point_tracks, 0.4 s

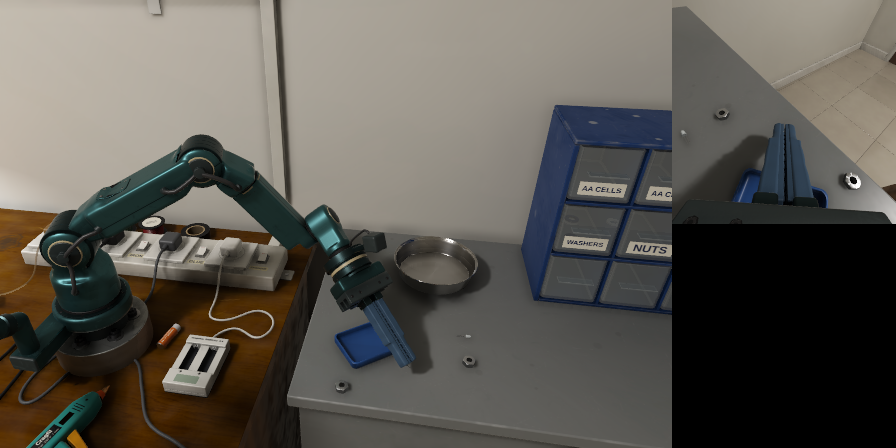R 98 189 718, 51 82 -26, -79 33 -52, 1. Camera 579, 0 -85 -53
0: (359.5, 283.6, 0.749)
1: (408.6, 351.8, 0.723)
2: (398.3, 358.5, 0.712)

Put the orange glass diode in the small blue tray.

0: (327.2, 270.8, 0.783)
1: (378.9, 329.9, 0.771)
2: (370.8, 337.0, 0.758)
